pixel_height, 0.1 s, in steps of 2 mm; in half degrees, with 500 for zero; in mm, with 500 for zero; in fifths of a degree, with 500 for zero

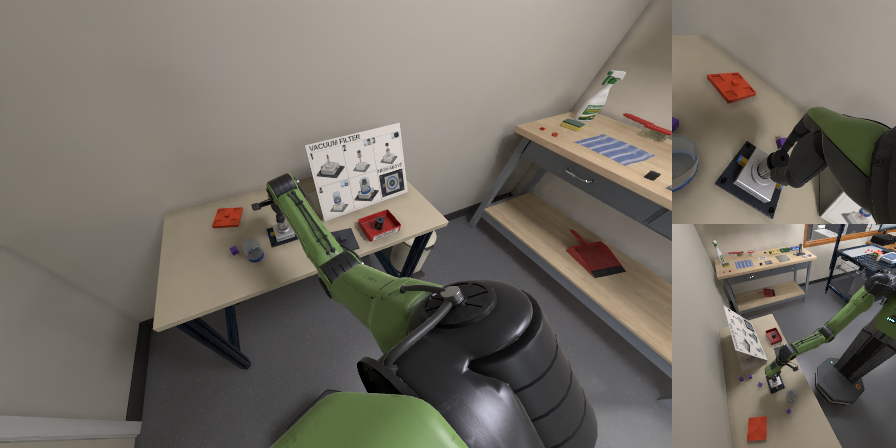R -200 591 572, 0 100 0, -42 0 91, 16, tips 16 25 125, 14 69 126, 7 44 70, -10 42 62. Head -38 48. Camera 1544, 0 74 67, 100 0 0

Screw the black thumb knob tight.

R279214477500500500498t487502500i512498500m500500499r500500500 E501500
